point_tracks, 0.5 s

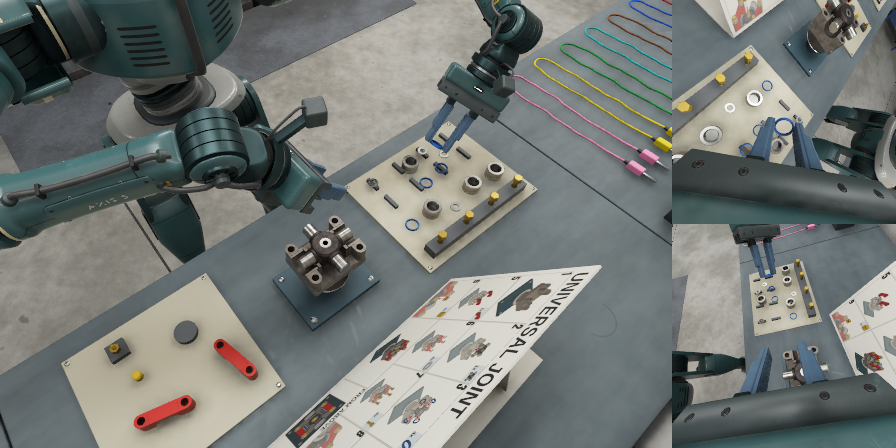R -13 -58 618, 52 9 85, 62 65 -44, 36. L 185 -151 801, -48 75 45, -86 -50 -9, 26. Base. Camera 716, 1 -55 -83
0: (269.4, 163.6, 0.516)
1: (313.2, 168.7, 0.630)
2: (338.0, 193.4, 0.605)
10: (480.6, 78.7, 0.747)
11: (427.7, 132.3, 0.799)
12: (449.3, 145.5, 0.803)
base: (0.000, 0.000, 0.000)

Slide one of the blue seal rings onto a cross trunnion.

0: (265.4, 161.0, 0.514)
1: (313.0, 162.1, 0.626)
2: (337.9, 186.9, 0.601)
10: (442.4, 88.5, 0.673)
11: (386.7, 148.8, 0.710)
12: (405.4, 157.9, 0.732)
